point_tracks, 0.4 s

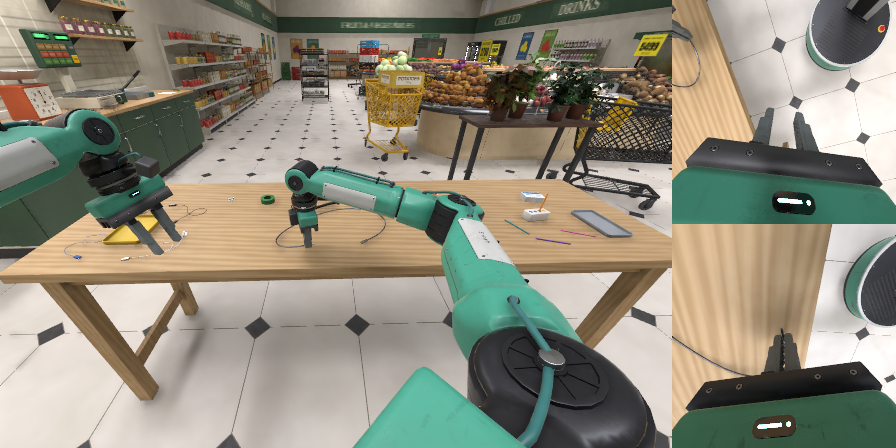R -84 55 779, 1 84 55, 28 52 -81, 3. L -333 35 510, 28 81 51, -43 58 -69, 30. Camera 526, 0 -84 -54
0: (304.0, 206.4, 0.713)
1: (306.1, 239.3, 0.788)
2: (307.6, 243.8, 0.770)
10: (121.7, 186.7, 0.449)
11: (152.9, 249.4, 0.493)
12: (175.4, 233.3, 0.528)

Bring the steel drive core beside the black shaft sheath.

0: (293.6, 212.7, 0.676)
1: (295.9, 247.2, 0.749)
2: (299.1, 250.9, 0.734)
10: (159.0, 201.7, 0.501)
11: (196.9, 253.0, 0.544)
12: (209.9, 236.7, 0.582)
